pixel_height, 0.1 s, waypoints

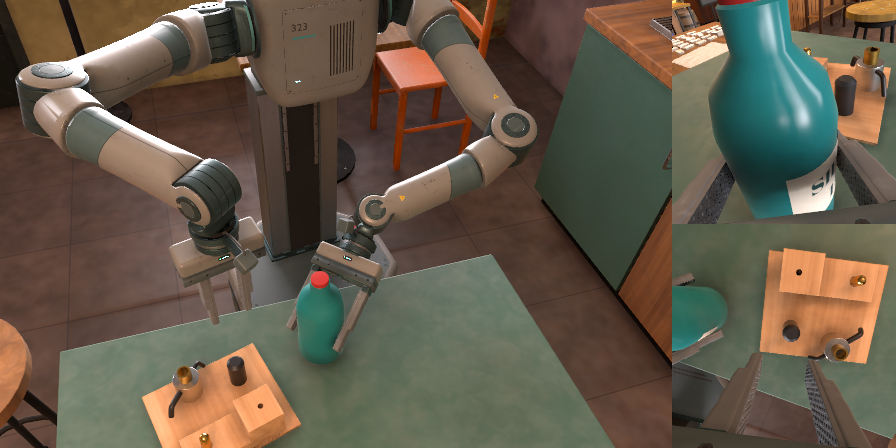R -169 787 584, -1 100 1, -87 0 -50, 46. L -32 929 631, -43 43 -79, -88 0 47, 87. Camera 998, 0 71 70, 100 -1 0

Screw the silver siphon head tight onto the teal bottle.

R193330179500496501500 L314333069501500500491
